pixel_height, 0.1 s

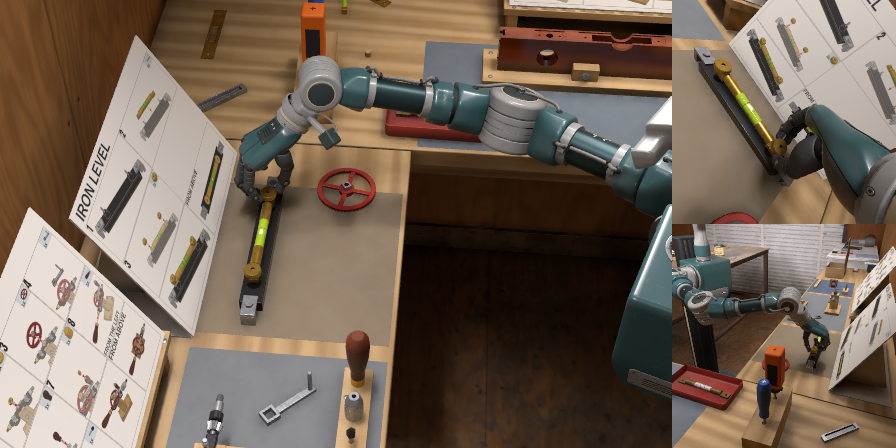R -136 1364 1331, 0 100 0, -94 0 -33, 22, tips 15 27 124, 24 65 125, 7 64 125, -10 40 66, -22 39 59. Base. Camera 1426, -1 74 68, 100 1 0

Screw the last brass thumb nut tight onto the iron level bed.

R267189063500532500483t502514497i499493498m499493498r500500497l501500497 B500500500
